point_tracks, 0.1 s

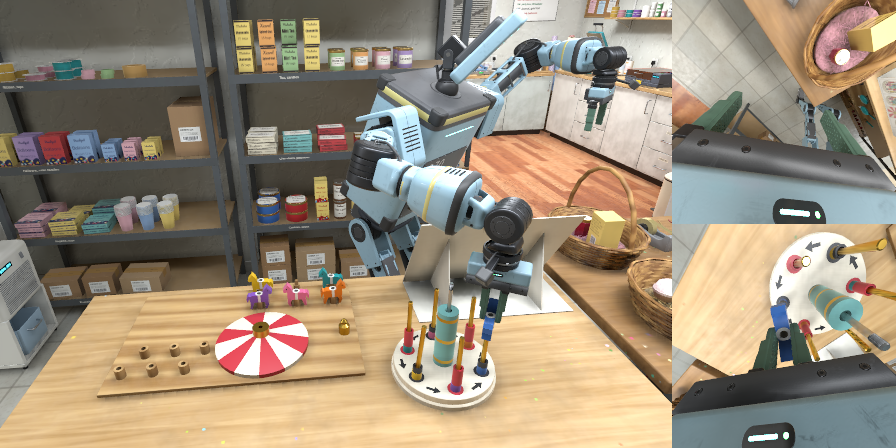R 311 180 862, 1 90 44, -90 -18 39, 18. L 869 -337 1448, 2 90 43, -69 33 -64, 110. Base. Camera 727, -2 -90 -44
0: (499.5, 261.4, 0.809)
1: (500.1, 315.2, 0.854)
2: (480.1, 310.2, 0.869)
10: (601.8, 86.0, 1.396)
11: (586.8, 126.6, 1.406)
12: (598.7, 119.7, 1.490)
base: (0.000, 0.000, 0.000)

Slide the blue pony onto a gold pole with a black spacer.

0: (499.2, 263.5, 0.811)
1: (495.0, 315.8, 0.860)
2: (484.5, 313.2, 0.868)
10: (601.7, 86.1, 1.396)
11: (586.8, 126.6, 1.406)
12: (598.7, 119.7, 1.490)
